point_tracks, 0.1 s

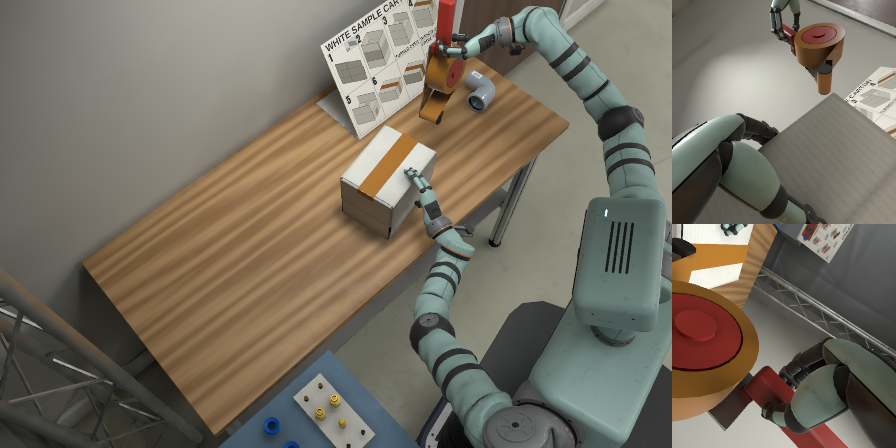R 251 -417 1390, -78 -32 54, -58 70 -42, 16, tips 12 24 104, 17 54 105, 4 53 105. L 196 -91 1520, -42 -44 79, 25 78 57, 81, tips 13 10 103, 18 -89 104, 3 -90 105. Base. Camera 1419, -4 -49 -87
0: (492.0, 50.4, 1.325)
1: (448.0, 37.1, 1.397)
2: (440.1, 46.1, 1.382)
3: (0.012, 0.024, 0.104)
4: (0.017, 0.054, 0.105)
5: (0.004, 0.053, 0.105)
10: (439.5, 207.0, 1.425)
11: (416.6, 202.9, 1.549)
12: (409.4, 170.2, 1.492)
13: (0.013, 0.010, 0.103)
14: (0.018, -0.089, 0.104)
15: (0.003, -0.090, 0.105)
base: (0.000, 0.000, 0.000)

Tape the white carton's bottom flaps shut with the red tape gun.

0: (488.7, 68.8, 1.371)
1: (444.2, 52.8, 1.430)
2: (439.7, 57.7, 1.421)
3: (0.014, 0.049, 0.094)
4: (0.017, 0.038, 0.098)
5: (0.004, 0.045, 0.102)
10: (438.3, 207.4, 1.429)
11: (415.7, 202.8, 1.551)
12: (408.6, 172.8, 1.500)
13: (0.013, 0.010, 0.104)
14: (0.017, -0.074, 0.107)
15: (0.003, -0.077, 0.106)
